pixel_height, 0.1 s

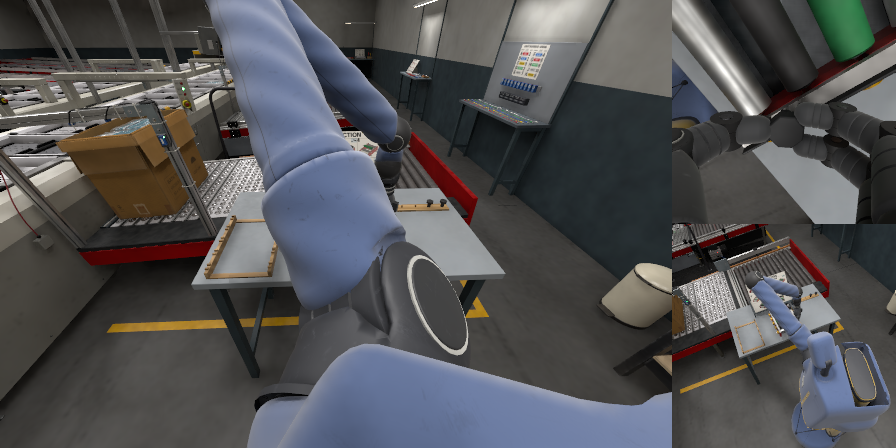R 150 555 667, 0 100 0, 55 0 84, 17, tips 0 -21 157, 15 18 159, -15 19 159. Base. Head -74 37. Camera 654, 0 60 80, 100 0 0

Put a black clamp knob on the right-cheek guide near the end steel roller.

R377235097501541500485t500515493i500487494m500485493 B500500500 E500500
